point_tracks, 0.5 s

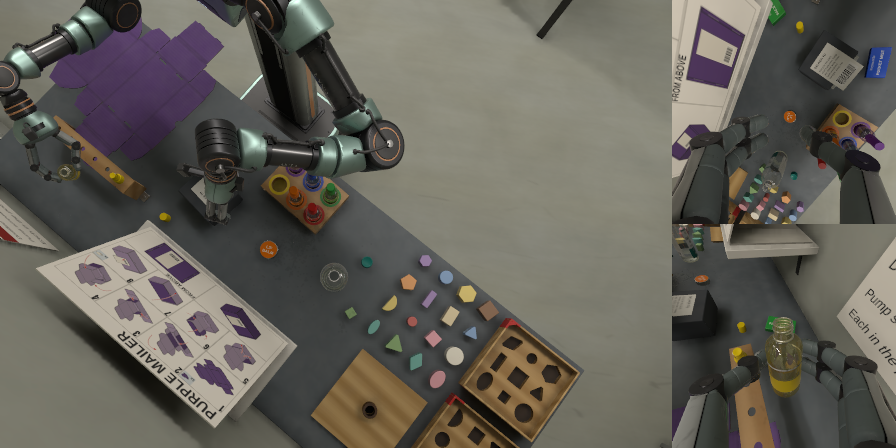R -649 -129 1144, 34 79 51, -83 51 -23, 30, tips 0 -23 144, 12 24 146, -12 24 146. L -234 -43 1003, -16 37 92, 24 -89 39, 34, tips 0 26 145, 12 -25 146, -12 -25 146. Base. Camera 1303, 0 -17 -99
0: (32.4, 124.9, 1.083)
1: (75.5, 164.6, 1.149)
2: (55.4, 174.6, 1.138)
3: (0.000, -0.023, 0.144)
4: (0.012, 0.024, 0.146)
5: (-0.012, 0.024, 0.146)
10: (220.8, 176.9, 0.893)
11: (228.5, 191.7, 1.014)
12: (219.9, 214.0, 0.992)
13: (0.000, 0.026, 0.145)
14: (0.012, -0.025, 0.146)
15: (-0.012, -0.025, 0.146)
base: (0.000, 0.000, 0.000)

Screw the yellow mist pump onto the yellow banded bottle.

0: (32.3, 126.1, 1.083)
1: (72.6, 167.1, 1.148)
2: (58.4, 174.2, 1.139)
3: (0.000, 0.005, 0.131)
4: (0.012, 0.000, 0.137)
5: (-0.012, -0.002, 0.136)
10: (221.1, 178.5, 0.894)
11: (228.7, 193.0, 1.014)
12: (220.2, 215.3, 0.993)
13: (0.000, 0.027, 0.145)
15: (-0.012, -0.025, 0.147)
base: (-0.104, -0.076, -0.005)
